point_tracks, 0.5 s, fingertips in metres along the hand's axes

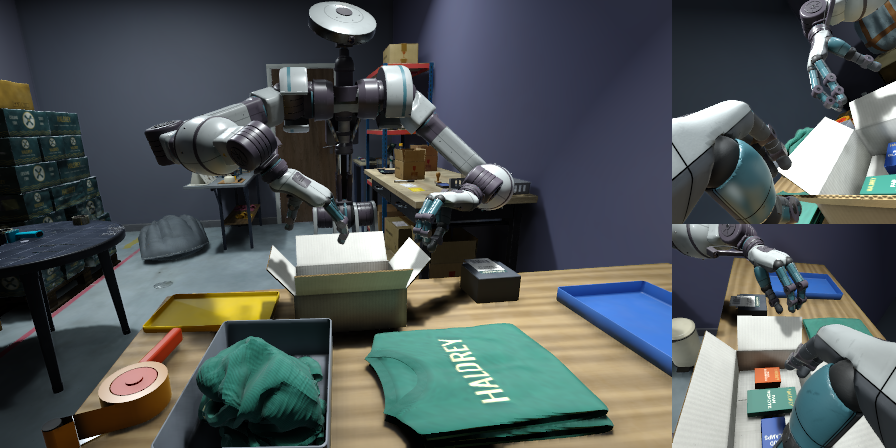R -51 12 904, 6 80 60, 95 14 -29, 119, tips 21 -14 152, 30 130 154, 6 130 155. L 224 40 893, -41 89 -18, 60 41 69, 36, tips 22 -30 153, 30 -86 155, 6 -86 154. Base. Camera 473, -3 -97 -26
0: (309.4, 186.3, 0.832)
1: (289.0, 223.8, 0.924)
2: (341.3, 232.1, 0.884)
3 thumb: (0.021, -0.014, 0.152)
4 index: (0.030, 0.130, 0.154)
5 middle: (0.006, 0.130, 0.155)
10: (444.0, 196.3, 0.915)
11: (431.5, 243.8, 0.912)
12: (421.8, 235.1, 0.874)
13 thumb: (0.022, -0.030, 0.153)
14 index: (0.030, -0.086, 0.155)
15 middle: (0.006, -0.086, 0.154)
base: (0.000, 0.000, 0.000)

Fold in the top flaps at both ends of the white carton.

0: (282.5, 184.6, 0.821)
1: (273.6, 234.4, 0.893)
2: (327.8, 221.7, 0.868)
4 index: (0.030, 0.129, 0.154)
5 middle: (0.006, 0.131, 0.155)
10: (443.9, 196.3, 0.915)
11: (431.3, 243.9, 0.912)
12: (421.6, 235.2, 0.874)
15 middle: (0.006, -0.087, 0.154)
